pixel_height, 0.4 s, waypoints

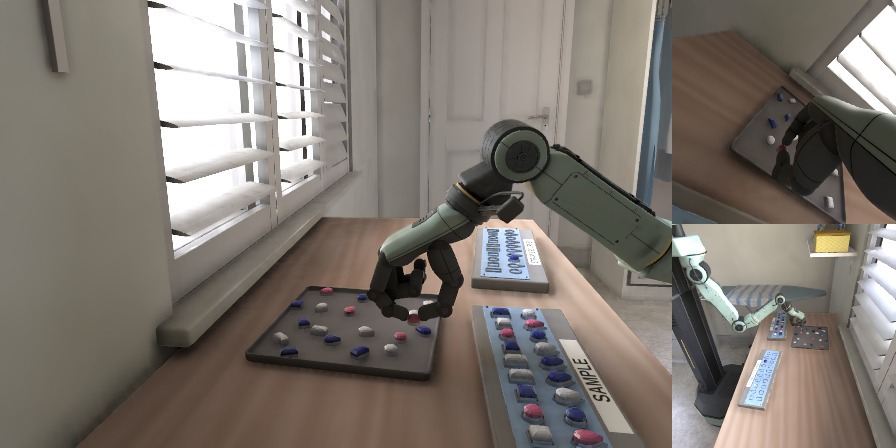R 98 284 638, 0 100 0, -98 0 22, 3, tips 22 40 128, 24 70 131, 8 52 81, -14 50 72. Base. Camera 333, -1 22 97, 100 3 0

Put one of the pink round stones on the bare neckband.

R437294052500496499498t501503499i500497499m500501499r500501499 B500500500
